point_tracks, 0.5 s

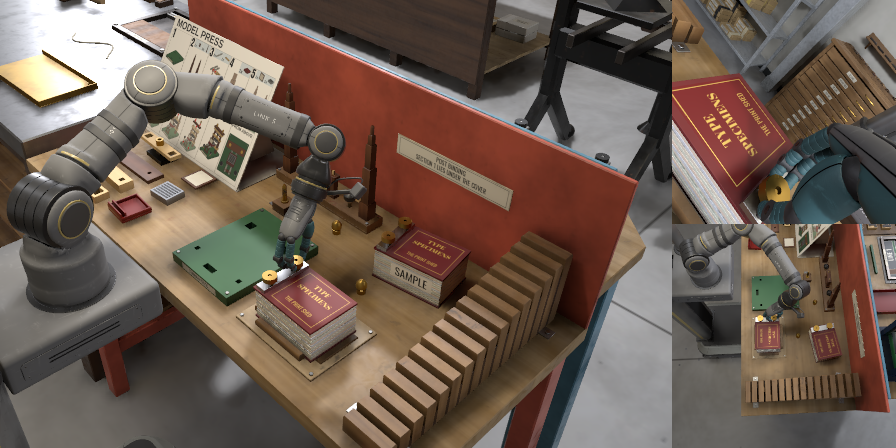R -71 65 1216, -2 80 60, -59 47 -66, 19, tips 12 24 104, 19 55 105, 4 56 105. Base. Camera 1765, 3 -80 -60
0: (294.4, 204.4, 1.145)
1: (302.4, 253.7, 1.229)
2: (288.7, 264.8, 1.203)
3: (0.012, 0.024, 0.104)
4: (0.019, 0.055, 0.105)
5: (0.004, 0.056, 0.105)
base: (0.000, 0.000, 0.000)

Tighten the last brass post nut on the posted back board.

0: (294.3, 204.5, 1.143)
1: (301.5, 258.5, 1.218)
2: (288.1, 259.7, 1.214)
3: (0.015, 0.038, 0.100)
4: (0.018, 0.047, 0.102)
5: (0.004, 0.052, 0.103)
